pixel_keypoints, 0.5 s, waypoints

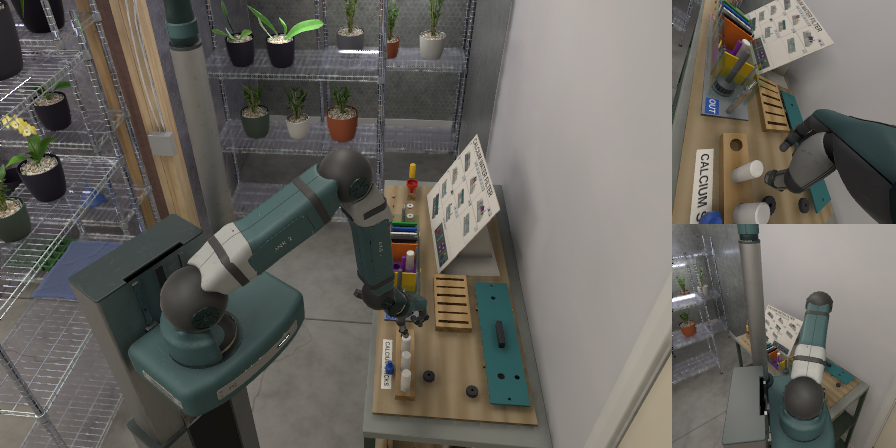R 199 268 1411, 12 81 57, 78 -43 45, 21, tips 15 22 125, 15 72 125, 7 44 74. Base. Camera 1236, -3 -77 -63

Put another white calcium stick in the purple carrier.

R568612509563669508576654510t500500500i500500500m500500499 B500500500
